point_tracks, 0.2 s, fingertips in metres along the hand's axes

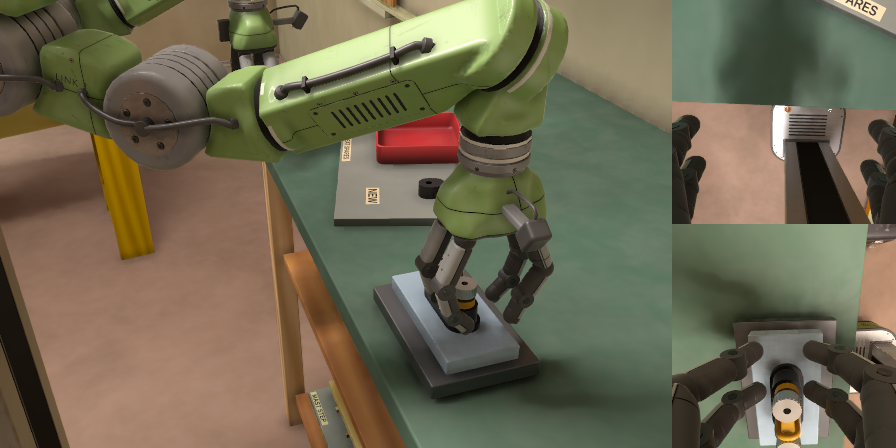R 138 76 674, 3 86 51, -96 16 -22, 30, tips 19 -23 147, 18 23 147, -18 24 147, -18 -23 147. L -127 -198 1141, 3 86 50, 30 47 -83, 126, tips 18 74 147, 18 -74 147, -18 -74 147, -18 74 147. Base. Camera 491, -3 -87 -50
0: (489.3, 191.6, 0.614)
1: (503.3, 297.9, 0.680)
2: (455.0, 307.8, 0.669)
3 thumb: (0.019, -0.023, 0.147)
4 index: (0.018, 0.023, 0.147)
5 middle: (-0.018, 0.024, 0.147)
6 ring: (-0.018, -0.023, 0.147)
10: (249.4, 25.6, 1.081)
11: (266.2, 115.8, 1.081)
12: (247.6, 86.2, 1.202)
13 thumb: (0.018, 0.074, 0.147)
14 index: (0.018, -0.074, 0.147)
15 middle: (-0.018, -0.074, 0.147)
16 ring: (-0.018, 0.074, 0.147)
base: (0.000, 0.000, 0.000)

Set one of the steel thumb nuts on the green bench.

0: (479.7, 185.5, 0.624)
1: (495.1, 291.1, 0.690)
2: (447.1, 300.8, 0.679)
5 middle: (-0.018, 0.023, 0.146)
10: (248.7, 25.4, 1.082)
11: (265.4, 115.6, 1.081)
12: (246.9, 86.0, 1.203)
